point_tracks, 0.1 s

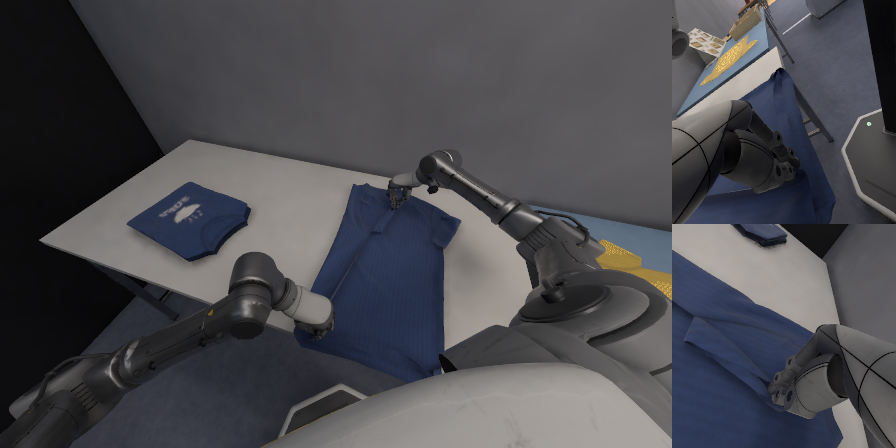R 223 -74 871, 0 67 75, -89 -34 31, 0, tips 18 45 134, 26 53 135, 4 52 135, -11 51 132. L -46 257 561, 0 67 75, -99 -10 9, 0, tips 18 -45 134, 27 -54 136, 8 -50 135, -11 -52 132. Base. Head -22 48. Camera 642, 0 -67 -74
0: (401.3, 177.3, 0.781)
1: (397.1, 204.2, 0.868)
2: (391.9, 202.5, 0.874)
3: (0.018, 0.045, 0.134)
4: (0.026, 0.053, 0.135)
5: (0.004, 0.052, 0.135)
6: (-0.011, 0.051, 0.132)
10: (312.4, 310.5, 0.471)
11: (311.9, 329.2, 0.561)
12: (320.1, 330.3, 0.560)
13: (0.018, -0.045, 0.134)
14: (0.027, -0.054, 0.136)
15: (0.008, -0.050, 0.135)
16: (-0.011, -0.052, 0.132)
base: (0.000, 0.000, 0.000)
head: (-0.382, 0.837)

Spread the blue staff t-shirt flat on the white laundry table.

0: (400.0, 177.8, 0.785)
1: (395.8, 204.4, 0.872)
2: (390.7, 202.7, 0.878)
3: (0.022, 0.082, 0.114)
4: (0.019, 0.031, 0.124)
5: (0.006, 0.041, 0.129)
6: (-0.011, 0.052, 0.132)
10: (312.3, 312.0, 0.475)
11: (311.9, 330.3, 0.565)
12: (320.0, 331.4, 0.563)
13: (0.023, -0.084, 0.113)
14: (0.018, -0.031, 0.124)
15: (0.006, -0.040, 0.128)
head: (-0.380, 0.836)
